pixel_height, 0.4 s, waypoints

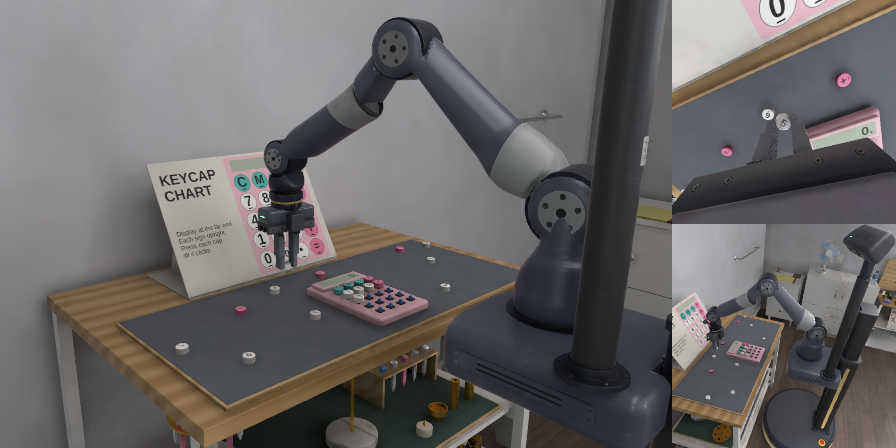R -100 401 1184, -1 100 1, 80 0 60, 20. Base. Camera 474, 0 26 97, 100 -1 0

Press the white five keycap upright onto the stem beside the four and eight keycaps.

R328269073499448499480 B500500500
